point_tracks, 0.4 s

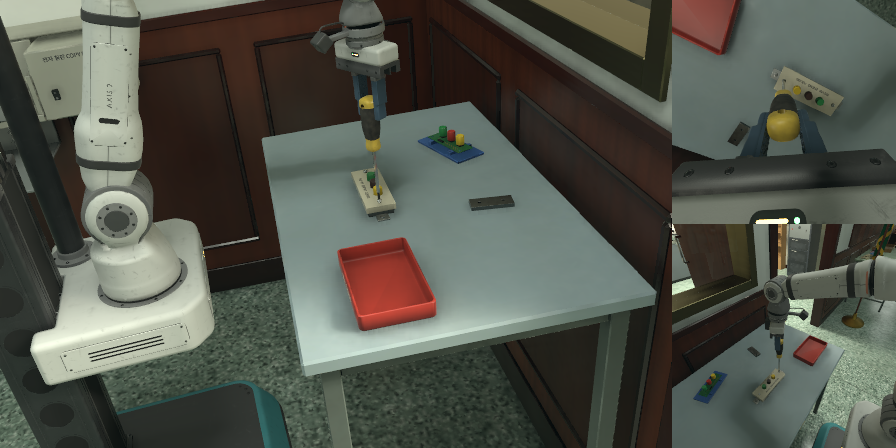R 63 -201 1184, 12 85 51, -65 -32 69, 31. Base. Camera 1414, -12 -85 -51
0: (364.0, 41.6, 1.123)
1: (381.1, 111.9, 1.167)
2: (361.2, 106.1, 1.202)
base: (0.000, 0.000, 0.000)

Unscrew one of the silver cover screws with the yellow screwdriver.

0: (365.1, 42.2, 1.119)
1: (369.7, 114.4, 1.163)
2: (374.0, 105.2, 1.197)
